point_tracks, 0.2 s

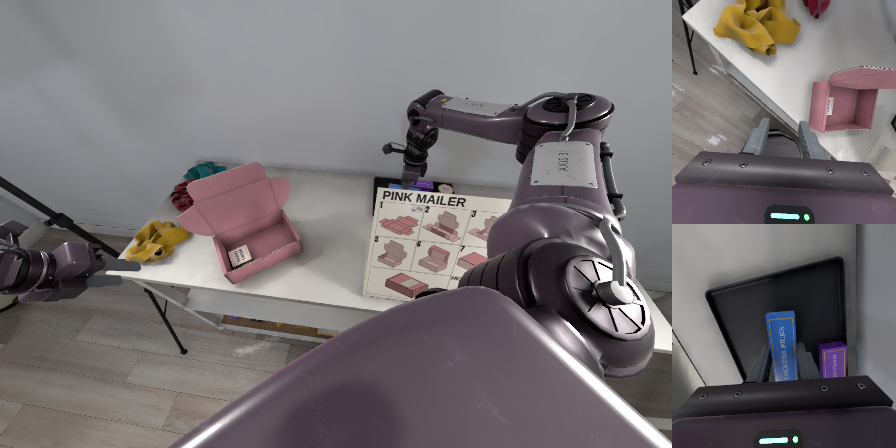R 239 -122 789, 0 60 80, 26 -77 58, 33. L -454 106 479, 20 24 95, 81 -59 -2, 41. Base. Head -33 53. Camera 612, 0 -60 -80
0: (412.4, 160.2, 0.694)
1: (402.3, 193.5, 0.774)
2: (403.6, 183.3, 0.805)
10: (41.7, 270.5, 0.365)
11: (133.8, 264.1, 0.478)
12: (111.5, 280.7, 0.479)
base: (0.000, 0.000, 0.000)
head: (-0.571, 0.918)

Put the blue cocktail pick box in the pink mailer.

0: (400.2, 158.2, 0.658)
1: (391.6, 192.3, 0.741)
2: (392.0, 183.9, 0.766)
10: (41.4, 270.8, 0.364)
11: (133.7, 264.2, 0.478)
12: (111.4, 280.9, 0.479)
head: (-0.569, 0.918)
